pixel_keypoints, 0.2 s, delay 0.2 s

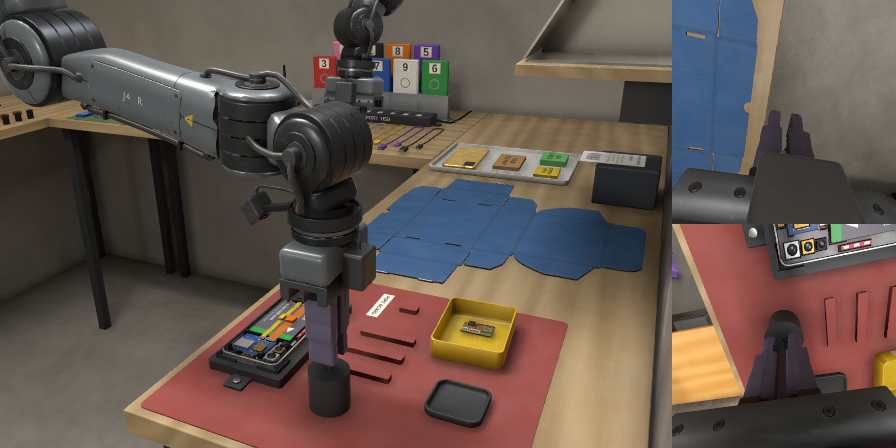R -8 123 644, 2 93 38, 44 -35 83, 12. L 27 -140 1151, -5 97 23, -90 -15 42, 10. Base. Camera 426, -2 -93 -37

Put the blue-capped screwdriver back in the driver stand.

R489537509479719492503676523 L518282500506382501522385499 B500500500
